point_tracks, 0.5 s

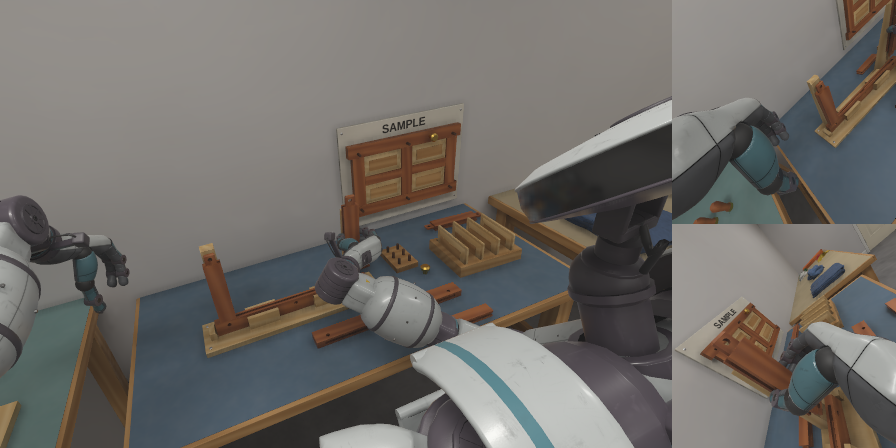R 50 38 1114, -28 -25 93, 96 -15 25, 39, tips 25 27 153, 33 85 155, 9 86 154. L -472 138 793, 9 87 49, 8 48 -87, 61, tips 21 -17 153, 34 -99 155, 9 -99 154. Base. Camera 1610, -9 -86 -50
0: (366.6, 249.2, 1.003)
1: (342.5, 237.7, 1.107)
2: (361.5, 234.6, 1.122)
3: (0.025, 0.027, 0.153)
4: (0.033, 0.085, 0.155)
5: (0.009, 0.086, 0.154)
10: (83.4, 240.7, 0.735)
11: (98.0, 302.7, 0.758)
12: (115.3, 277.8, 0.829)
13: (0.021, -0.017, 0.153)
14: (0.034, -0.099, 0.155)
15: (0.009, -0.099, 0.154)
base: (0.000, 0.000, 0.000)

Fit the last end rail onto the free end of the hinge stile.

0: (367.6, 257.5, 1.017)
1: (345.8, 245.1, 1.123)
2: (359.7, 242.4, 1.133)
3: (0.026, 0.053, 0.146)
4: (0.032, 0.072, 0.152)
5: (0.008, 0.073, 0.150)
10: (83.4, 240.8, 0.735)
11: (98.0, 302.8, 0.758)
12: (115.3, 277.9, 0.829)
14: (0.034, -0.098, 0.155)
